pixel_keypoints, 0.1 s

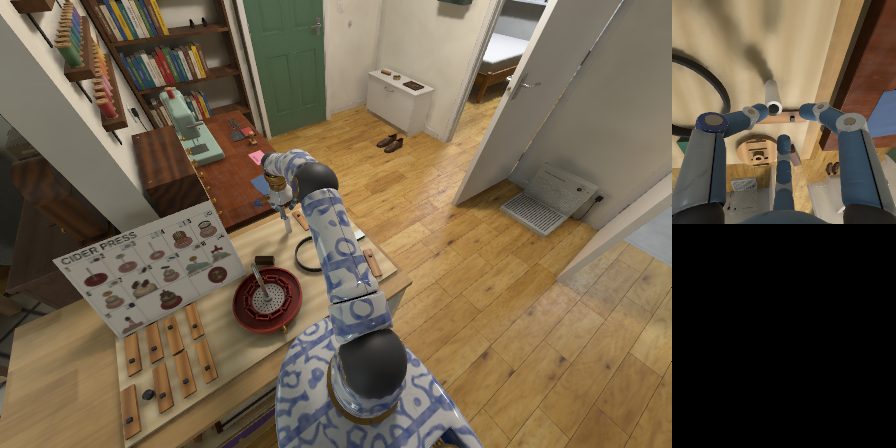R -205 -52 1002, -3 54 84, -14 -83 53, 41, tips 0 -29 146, 25 14 147, -25 14 146. Base. Camera 853, 0 -66 -75

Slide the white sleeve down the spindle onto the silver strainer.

R443453503448492500448471506t500500500i500500500m500500500
